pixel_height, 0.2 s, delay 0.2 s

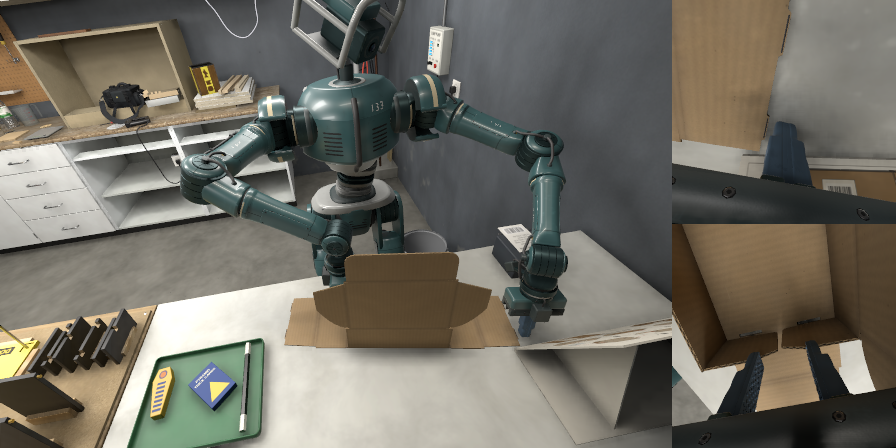R -38 626 493, 0 100 -2, -5 -2 -100, 44. L 387 698 431, 0 99 -13, 100 -1 -6, 0. Base. Camera 711, -6 61 79, 100 10 0

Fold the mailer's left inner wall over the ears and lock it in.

R344303074501500501501 L518331010500500500500 B500500500
